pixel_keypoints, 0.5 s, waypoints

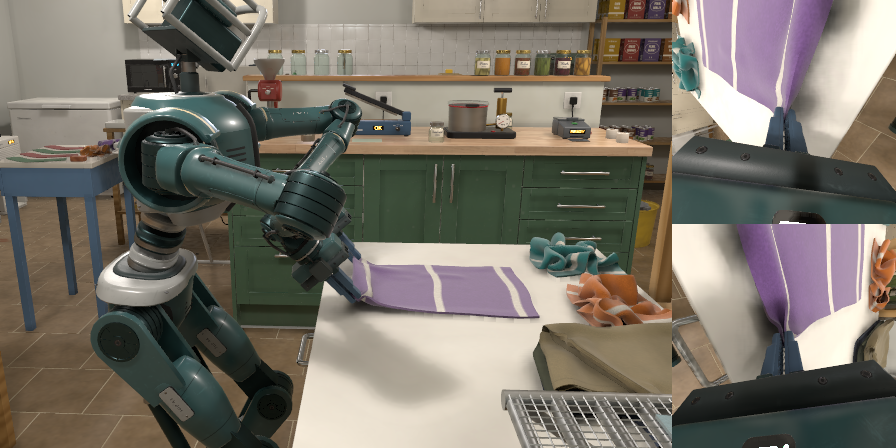R 33 140 1221, 67 69 28, 74 -63 -22, 4. L 43 76 1446, 66 73 18, -75 62 22, 4. Base. Camera 1312, 0 -96 -28

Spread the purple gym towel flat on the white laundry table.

R469547501506611501513603502 L479494501510553500515547501 B500500500
